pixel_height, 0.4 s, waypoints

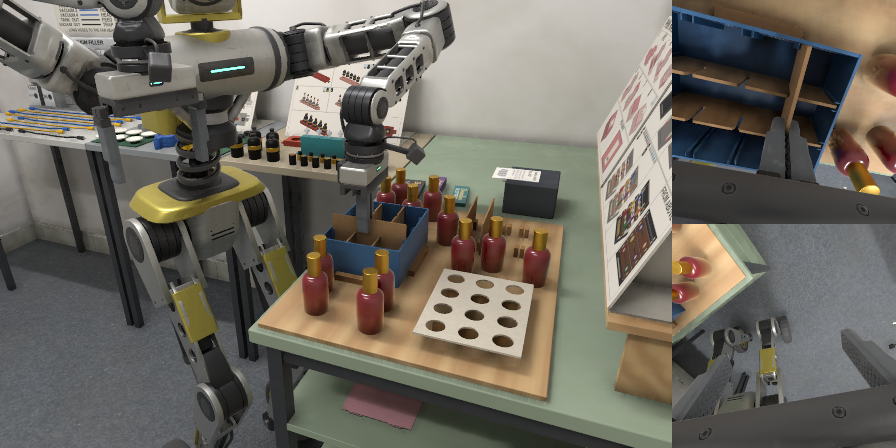R -240 208 662, 0 100 0, -72 0 -69, 110. L 41 383 825, 0 100 0, -41 0 -91, 2. Base. Camera 478, -1 42 91, 100 3 0

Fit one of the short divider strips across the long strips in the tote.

R161161270 L364237068500500500498 B500500500
